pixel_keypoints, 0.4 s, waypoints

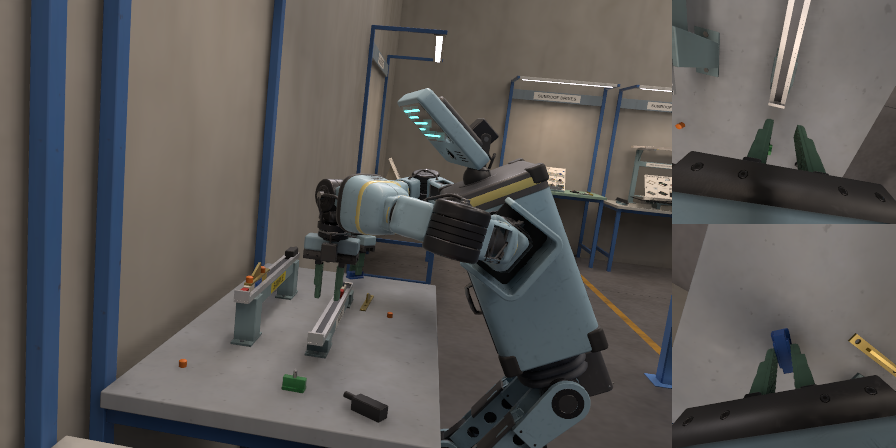R 63 148 1920, -11 98 16, 59 20 -78, 20. L -18 146 1262, -10 98 16, 98 12 -14, 30. Base. Camera 501, 10 -98 -16

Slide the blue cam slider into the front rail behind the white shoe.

R519501443512558438517559449 L496519499502604500479599499 B500500500
